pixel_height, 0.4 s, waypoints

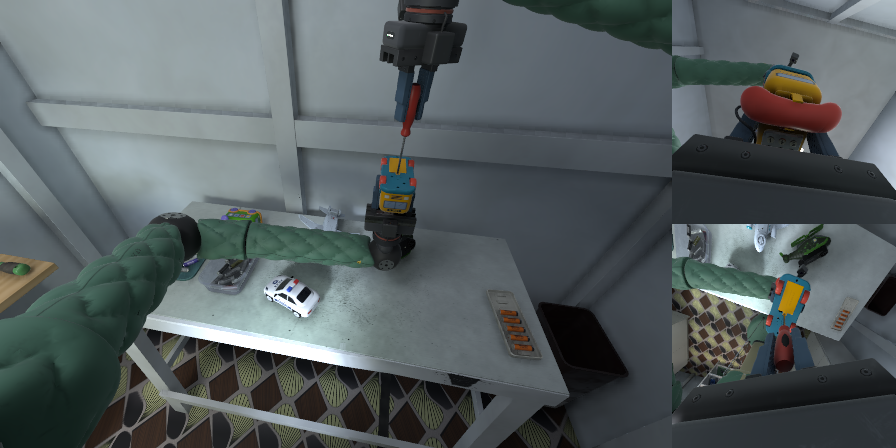R 121 145 468, -3 100 2, 92 2 40, 22. L 122 294 488, 0 -100 -1, -99 0 16, 57. Base. Head 9 39. Camera 688, 0 64 77, 100 0 0

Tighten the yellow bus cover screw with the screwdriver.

R410113541497600502479 L394181398499501500490 B500500499 E502497
